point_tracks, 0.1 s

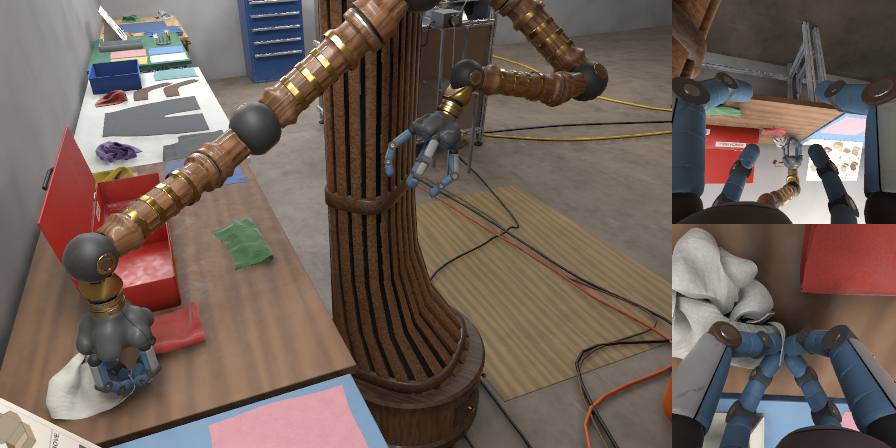R -387 298 951, 4 86 51, 94 15 -32, 8, tips 0 -16 173, 12 0 172, 1 12 172, -13 -2 172. L 193 -110 1257, -44 88 14, 89 45 -3, 100, tips 0 60 179, 60 0 179, 0 -59 179, -60 0 179. Base. Camera 1599, -3 -86 -51
0: (116.1, 331.8, 0.890)
1: (126.5, 377.2, 0.956)
2: (138.3, 380.8, 0.947)
3: (0.000, -0.016, 0.173)
4: (0.012, 0.000, 0.172)
5: (0.001, 0.012, 0.172)
6: (-0.013, -0.002, 0.172)
10: (434.2, 136.2, 1.240)
11: (433.0, 190.1, 1.255)
12: (390.5, 168.7, 1.258)
13: (0.000, 0.060, 0.179)
14: (0.060, 0.000, 0.179)
15: (0.000, -0.059, 0.179)
16: (-0.060, 0.000, 0.179)
base: (0.000, 0.000, 0.000)

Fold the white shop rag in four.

0: (115.8, 331.9, 0.891)
1: (127.8, 377.8, 0.955)
2: (136.3, 380.4, 0.948)
3: (0.000, -0.010, 0.172)
4: (0.005, 0.000, 0.169)
5: (0.000, 0.005, 0.169)
6: (-0.006, 0.000, 0.169)
10: (434.1, 136.2, 1.240)
11: (432.9, 190.1, 1.255)
12: (390.4, 168.7, 1.258)
15: (0.000, -0.060, 0.179)
